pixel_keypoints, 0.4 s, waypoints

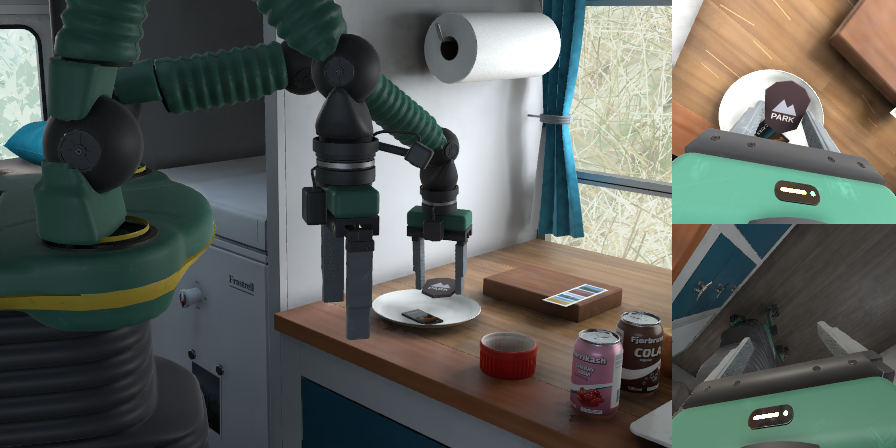R 10 93 961, 0 97 24, 22 24 -95, 110. L 194 112 1620, 4 95 31, 91 9 -40, 65. Base. Camera 1307, 0 -97 -24

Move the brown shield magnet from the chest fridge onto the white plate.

R508466500 L602520503621614505583606503 B500500500
